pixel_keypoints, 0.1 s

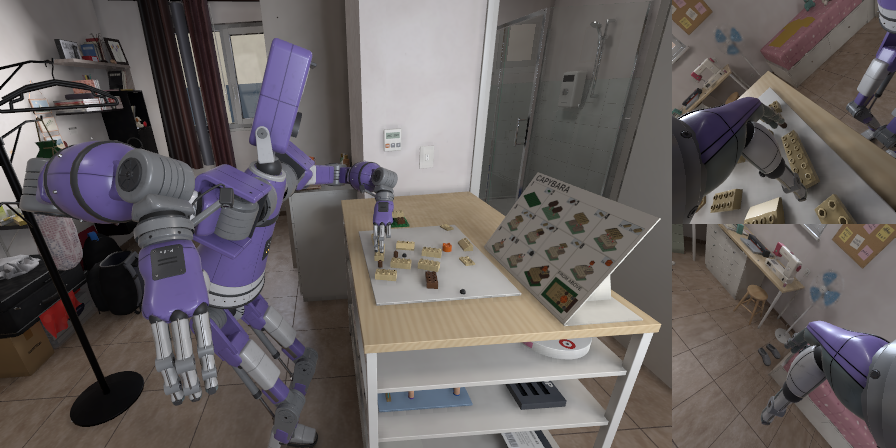R -165 156 408, 6 93 37, 38 32 -87, 96, tips 15 -12 123, 21 106 124, 4 106 125, -13 107 122. L 152 60 1137, 7 92 38, 17 -38 91, 96, tips 15 12 123, 24 -106 124, 6 -107 125, -10 -41 66. Base. Camera 553, -6 -92 -38

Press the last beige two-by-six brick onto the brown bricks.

R345559500t500500500 L542481506t500500500i500500500m500501500r500500500 B500500500
